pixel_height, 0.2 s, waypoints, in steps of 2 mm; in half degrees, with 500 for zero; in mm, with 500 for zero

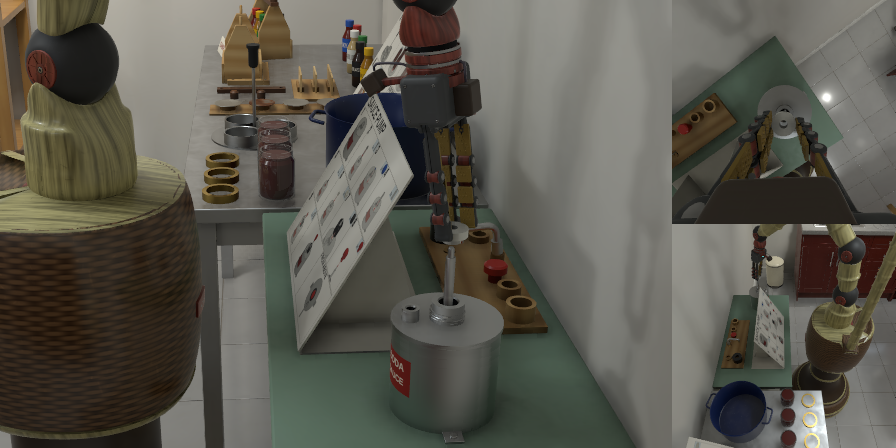R 142 450 1091, 15 99 -7, -47 1 -88, 35. Camera 1510, 0 39 92, 100 -1 0

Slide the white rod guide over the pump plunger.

R448225524500500500495
